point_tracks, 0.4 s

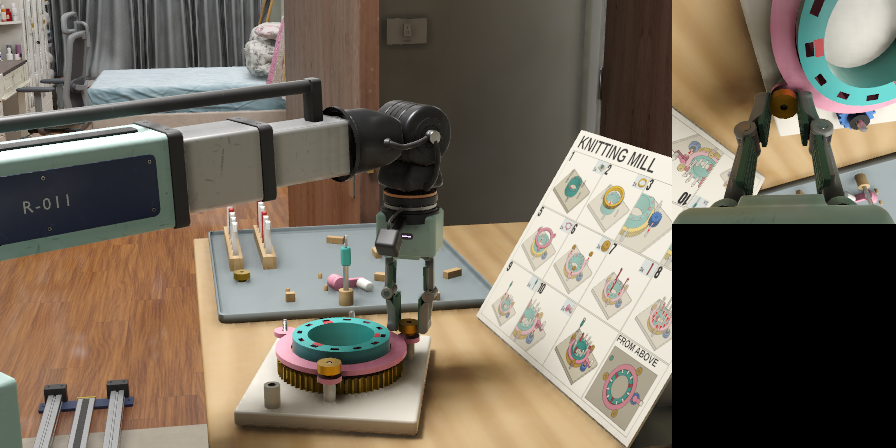R 89 114 1205, 1 97 25, -96 -6 29, 24. Base. Camera 479, -1 -97 -24
0: (409.1, 221.2, 1.175)
1: (426.1, 318.3, 1.199)
2: (390.7, 315.0, 1.211)
base: (0.000, 0.000, 0.000)

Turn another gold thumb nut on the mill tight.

0: (409.3, 221.4, 1.174)
1: (425.7, 322.3, 1.185)
2: (391.9, 311.8, 1.222)
